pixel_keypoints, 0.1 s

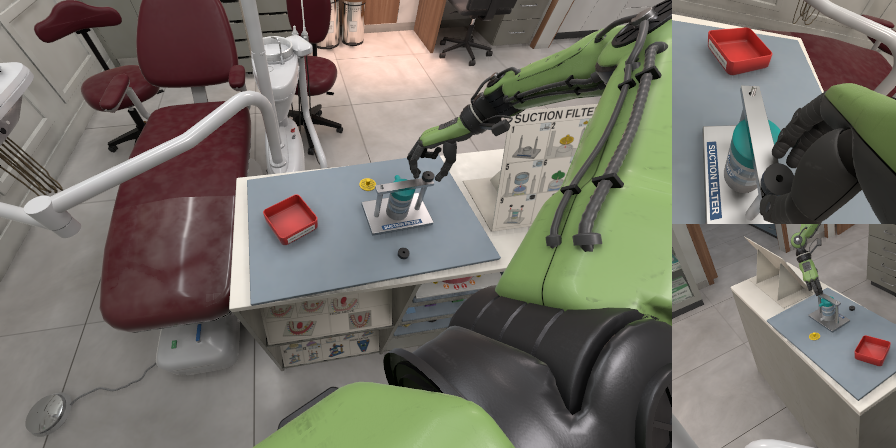R 221 -121 708, -3 75 66, -93 -26 26, 35, tips 16 22 124, 24 72 125, 7 72 125, -10 40 66. Base. Camera 658, 0 -59 -81

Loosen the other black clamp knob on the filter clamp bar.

R605351505600428502580420502t500500500i500500500m500500500r500500500 B500500500
